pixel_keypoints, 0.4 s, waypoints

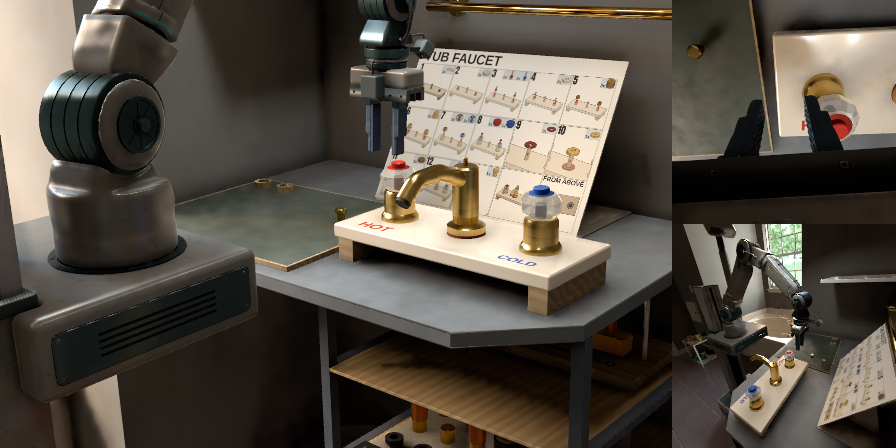R 78 -123 1510, 1 96 26, 76 17 -63, 36. Base. Camera 496, -4 -95 -30

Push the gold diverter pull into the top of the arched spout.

R501345581491446580517452583 B500500500
